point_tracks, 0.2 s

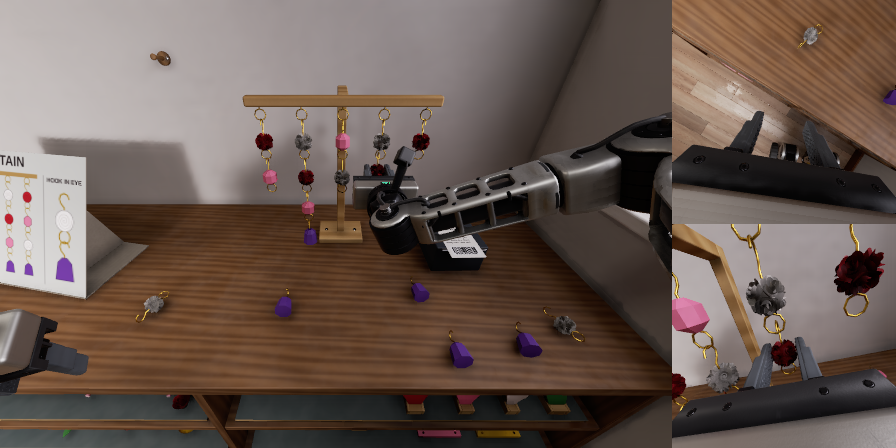R 87 -113 565, 0 -58 82, 100 0 0, 31. L -338 172 305, -11 58 81, 94 -19 27, 56. Base. Head -19 35. Camera 1247, 0 -82 -58
0: (384.4, 198.1, 0.467)
1: (363.9, 169.7, 0.565)
2: (388.0, 169.8, 0.565)
10: (-79.5, 354.1, 0.208)
11: (80.1, 361.8, 0.315)
12: (-1.8, 384.6, 0.295)
base: (0.000, 0.000, 0.000)
head: (-0.339, 0.616)

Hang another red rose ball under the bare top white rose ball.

0: (385.3, 196.0, 0.459)
1: (365.0, 167.6, 0.556)
2: (388.0, 167.7, 0.556)
10: (-79.6, 354.0, 0.208)
11: (80.1, 361.7, 0.315)
12: (-1.8, 384.5, 0.295)
